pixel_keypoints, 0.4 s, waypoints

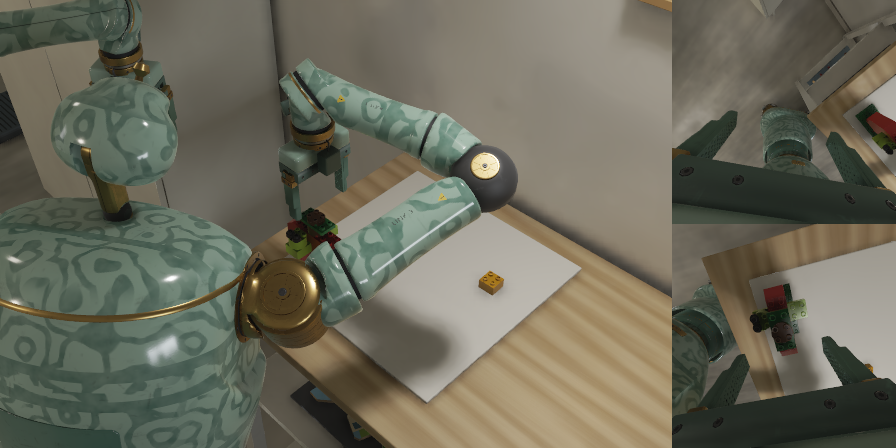R -29 -44 1312, 5 74 67, 74 -48 47, 90. L -341 -171 1376, 4 74 67, 97 14 -21, 110. Base. Camera 1822, -4 -74 -67

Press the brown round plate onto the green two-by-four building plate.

R506364441483482443533432446 L289263500 B500500500
